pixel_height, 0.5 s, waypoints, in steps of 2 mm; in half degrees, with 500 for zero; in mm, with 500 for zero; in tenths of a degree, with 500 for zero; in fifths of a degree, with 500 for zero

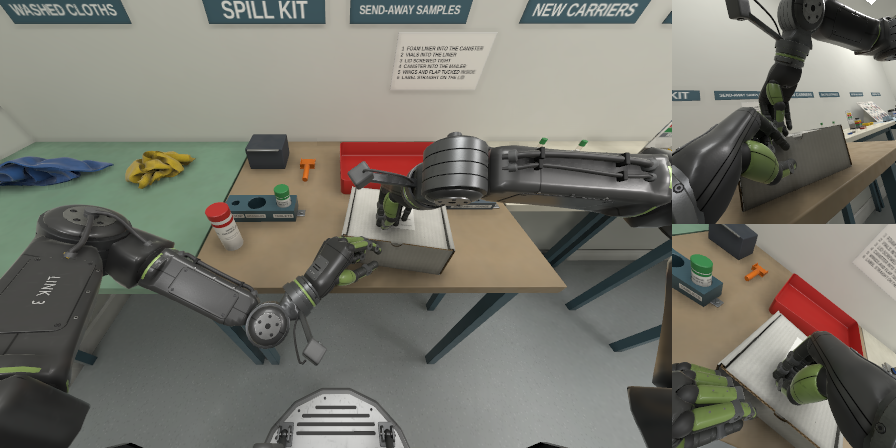R 98 339 330, -10 100 1, -2 -1 100, 0, tips 13 43 122, 22 51 126, 3 50 124, -12 51 122, -27 53 109. L 75 374 268, 81 42 40, -17 83 -53, 5, tips 15 -32 125, 16 -61 125, 6 -44 74, -10 -40 66, -22 -39 60. Base. Head 0 46. Camera 1259, 0 72 69, 100 0 0

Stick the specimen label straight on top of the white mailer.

R399210477499500500545t501473501i500527500m500525501r500523500l498521501 L370245469500500500524t500516500i499484501m500500500r500500500l501501499 B500499500 E499500
